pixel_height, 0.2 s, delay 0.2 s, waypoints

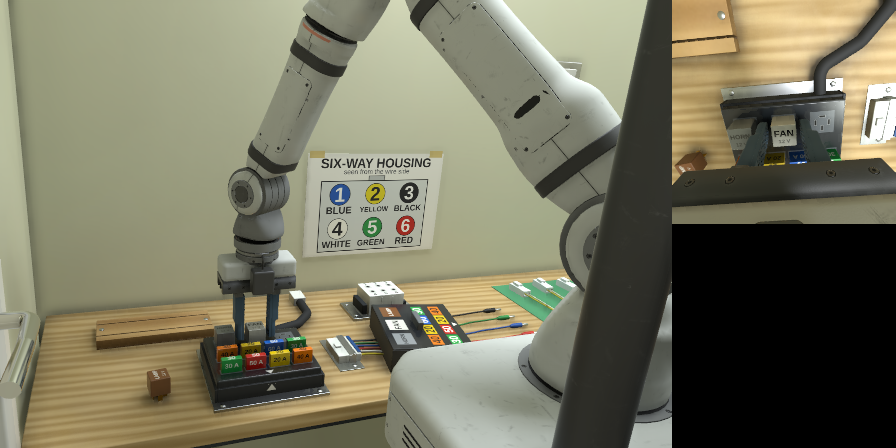R -96 432 813, 0 100 -1, 93 0 36, 38. Base. Camera 488, 2 30 95, 100 -7 0

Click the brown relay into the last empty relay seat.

R254322066500500500500 B500500500
